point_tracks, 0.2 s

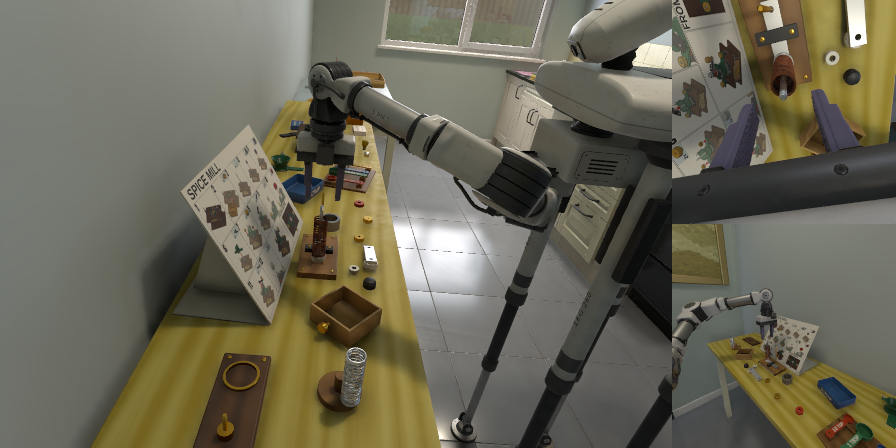R -27 -65 863, -8 88 48, 100 8 2, 50. Camera 1402, 8 -88 -48
0: (326.1, 135.5, 0.806)
1: (305.3, 190.5, 0.863)
2: (339.0, 193.2, 0.864)

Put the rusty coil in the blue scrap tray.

0: (325.6, 143.2, 0.814)
1: (305.0, 197.2, 0.870)
2: (338.4, 199.9, 0.871)
